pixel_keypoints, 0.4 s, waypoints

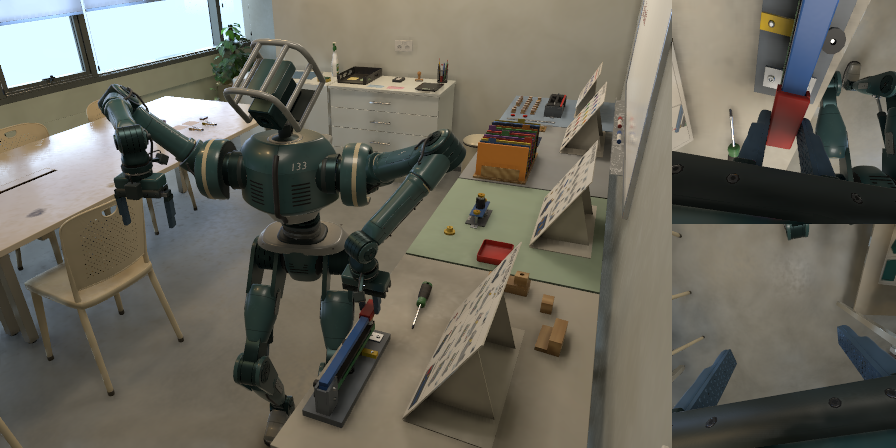R -459 -8 1304, 3 89 46, 98 6 -18, 110. L 86 211 1350, 14 76 64, -91 -16 39, 29. Base. Camera 925, -3 -89 -46

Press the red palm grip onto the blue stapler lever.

R304426500 L528572500521618502545626497 B500500500
